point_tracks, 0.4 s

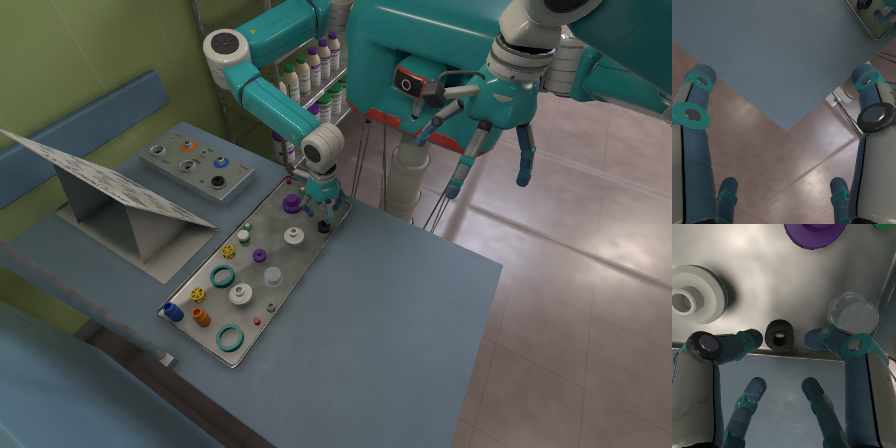R -33 -37 829, -3 59 80, 94 -26 22, 50, tips 0 -32 123, 31 0 123, 0 31 123, -31 0 124. L 187 -92 447, -3 60 80, -85 -43 29, 126, tips 0 73 123, 73 0 123, 0 -73 123, -73 0 123. Base. Camera 1578, 3 -59 -81
0: (322.1, 176.0, 0.733)
1: (309.5, 212.3, 0.821)
2: (335.0, 205.5, 0.837)
3: (0.000, -0.032, 0.123)
4: (0.031, 0.000, 0.123)
5: (0.000, 0.031, 0.123)
6: (-0.031, 0.000, 0.124)
10: (509.4, 74.0, 0.350)
11: (420.5, 138.5, 0.468)
12: (522.6, 177.8, 0.426)
13: (0.000, 0.073, 0.123)
14: (0.073, 0.000, 0.123)
15: (0.000, -0.073, 0.123)
16: (-0.073, 0.000, 0.123)
base: (0.000, 0.000, 0.000)

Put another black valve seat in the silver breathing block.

0: (322.9, 184.5, 0.749)
1: (311.9, 222.0, 0.832)
2: (334.2, 210.0, 0.858)
4: (0.032, 0.000, 0.123)
5: (0.000, 0.032, 0.123)
6: (-0.031, 0.000, 0.123)
10: (509.6, 74.1, 0.350)
11: (420.6, 138.6, 0.468)
12: (522.7, 177.9, 0.426)
